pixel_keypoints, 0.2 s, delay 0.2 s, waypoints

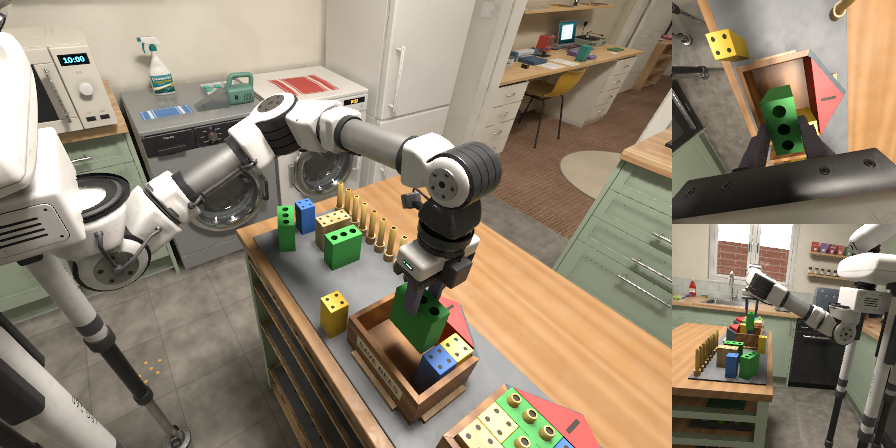R 135 117 530, -4 77 63, 84 -32 44, 39. Base. Camera 606, 4 -77 -63

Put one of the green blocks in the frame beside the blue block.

R594573577567656572589637561 B500500500
